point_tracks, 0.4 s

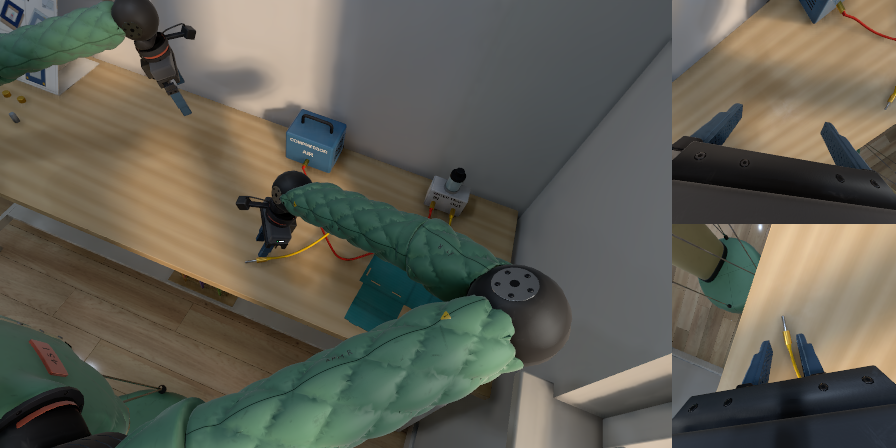R -178 51 996, -43 56 70, -22 -82 53, 35. L -383 -323 1025, 13 48 86, 33 80 -50, 110. Base. Camera 952, 11 -55 -82
0: (277.9, 215.5, 0.912)
1: (262.8, 253.8, 0.982)
2: (260.0, 234.7, 1.010)
10: (156.7, 52.8, 0.921)
11: (185.0, 110.7, 0.992)
12: (177.6, 77.1, 1.057)
base: (0.000, 0.000, 0.000)

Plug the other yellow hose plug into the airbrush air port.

0: (277.9, 217.8, 0.919)
1: (262.9, 255.6, 0.989)
2: (260.2, 236.6, 1.018)
10: (156.3, 52.8, 0.919)
11: (184.8, 110.8, 0.991)
12: (177.3, 77.1, 1.056)
